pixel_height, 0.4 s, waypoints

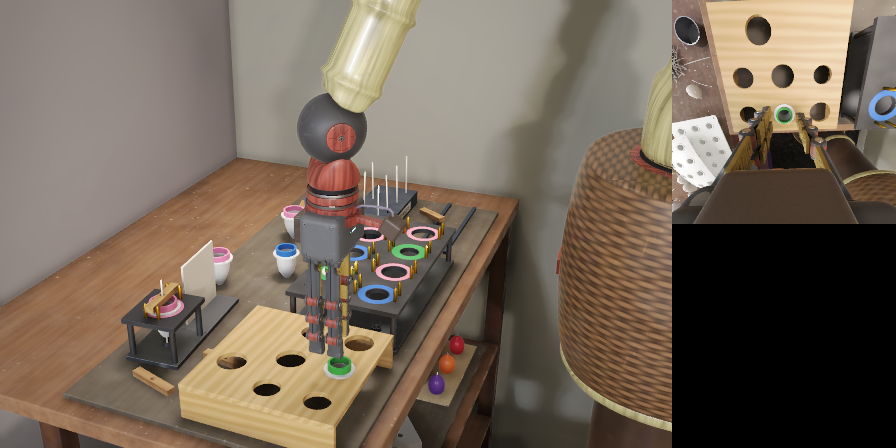R -3 564 902, 1 100 0, 39 0 92, 39. Base. Camera 687, 0 41 91, 100 0 0

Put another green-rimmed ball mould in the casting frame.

R338354087500500500506 B500500500
